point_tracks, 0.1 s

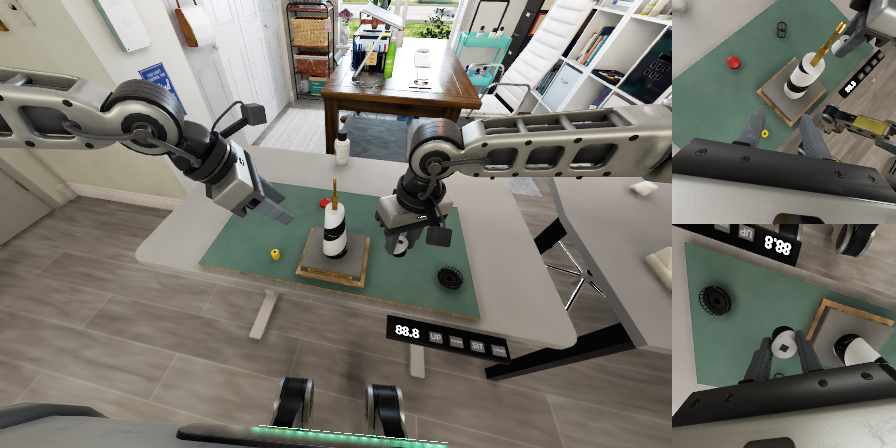R 127 41 447, 0 66 76, -95 23 -20, 33. L -99 -31 402, 50 40 77, 38 70 -61, 46. Base. Head 4 49. Camera 470, 0 -66 -75
0: (415.2, 199.2, 0.356)
1: (410.4, 240.3, 0.452)
2: (386.8, 246.7, 0.441)
10: (220.5, 166.0, 0.310)
11: (284.5, 218.4, 0.382)
12: (275.8, 194.4, 0.423)
base: (0.000, 0.000, 0.000)
head: (0.068, 0.855)

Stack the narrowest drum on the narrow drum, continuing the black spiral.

0: (414.6, 192.2, 0.347)
1: (409.9, 237.6, 0.440)
2: (385.8, 240.5, 0.435)
10: (214.8, 168.7, 0.323)
11: (270.0, 223.0, 0.401)
12: (261.8, 200.9, 0.439)
head: (0.069, 0.853)
